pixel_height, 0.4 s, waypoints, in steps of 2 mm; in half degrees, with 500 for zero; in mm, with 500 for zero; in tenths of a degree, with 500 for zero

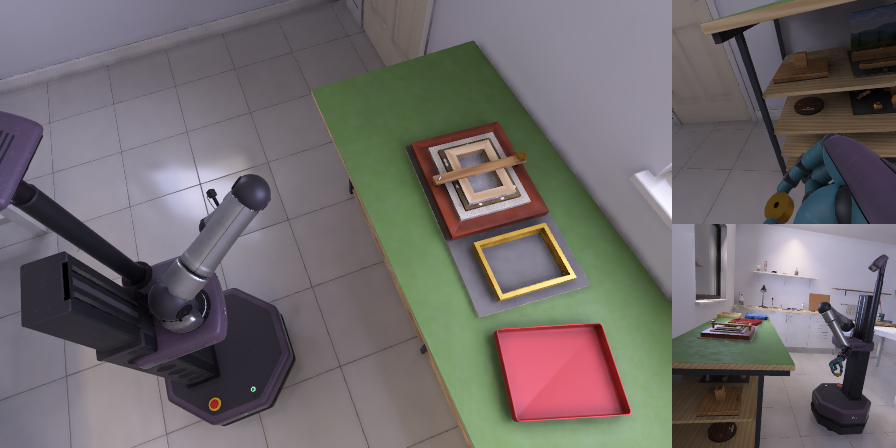R -388 1325 777, -18 66 73, 97 0 25, 14, tips 15 26 124, 15 65 126, 6 45 63, -10 43 56, -22 42 51. Base. Camera 1989, -4 90 44, 100 4 0

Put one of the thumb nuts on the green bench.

R243190352500500500486t501511498i501489498m500500500r500499500l500500500
